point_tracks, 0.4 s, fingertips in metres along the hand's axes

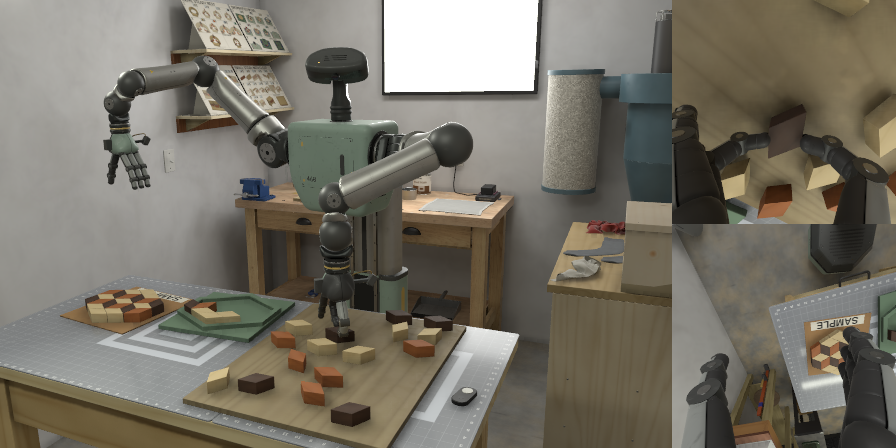R -641 -130 1867, 2 97 23, 81 12 -57, 126, tips 0 -75 145, 23 74 147, 0 74 147, -23 74 147. L 7 249 1426, 3 97 23, 22 22 -95, 30, tips 0 26 128, 23 -96 135, 0 -22 130, -23 -96 134. Base. Camera 1570, -2 -97 -23
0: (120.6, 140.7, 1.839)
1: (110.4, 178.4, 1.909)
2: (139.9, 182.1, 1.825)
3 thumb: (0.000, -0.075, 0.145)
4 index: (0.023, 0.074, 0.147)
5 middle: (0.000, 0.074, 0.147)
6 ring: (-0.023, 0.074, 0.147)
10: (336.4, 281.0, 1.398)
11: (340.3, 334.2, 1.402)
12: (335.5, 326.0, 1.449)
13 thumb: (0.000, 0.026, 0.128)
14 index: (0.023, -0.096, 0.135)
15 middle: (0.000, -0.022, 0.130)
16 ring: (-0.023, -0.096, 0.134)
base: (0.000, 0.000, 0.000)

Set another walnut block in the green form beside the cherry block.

0: (120.6, 140.7, 1.839)
1: (110.4, 178.4, 1.909)
2: (139.9, 182.2, 1.825)
10: (336.5, 275.6, 1.395)
11: (339.6, 327.6, 1.406)
12: (336.3, 322.0, 1.439)
13 thumb: (0.000, 0.024, 0.127)
14 index: (0.023, -0.091, 0.138)
15 middle: (0.000, -0.016, 0.129)
16 ring: (-0.023, -0.093, 0.138)
